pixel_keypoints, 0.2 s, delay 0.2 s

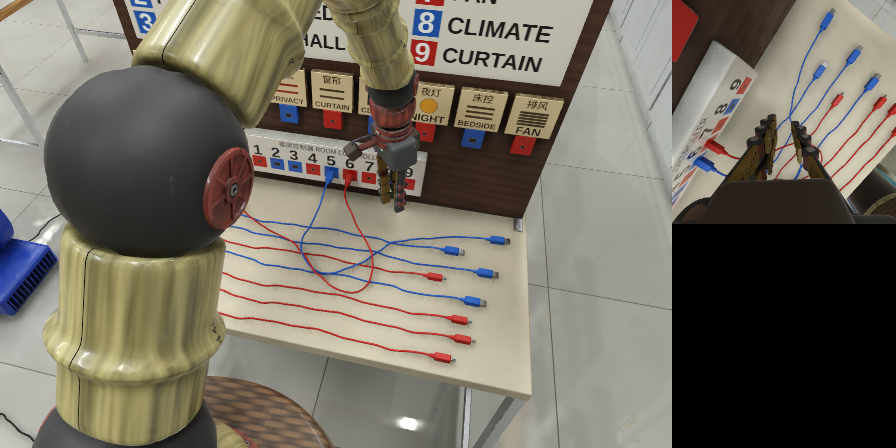R 121 -52 972, 11 63 77, 40 68 -61, 23. Camera 820, -1 -67 -74

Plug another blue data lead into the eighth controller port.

R588408494586464493590486490
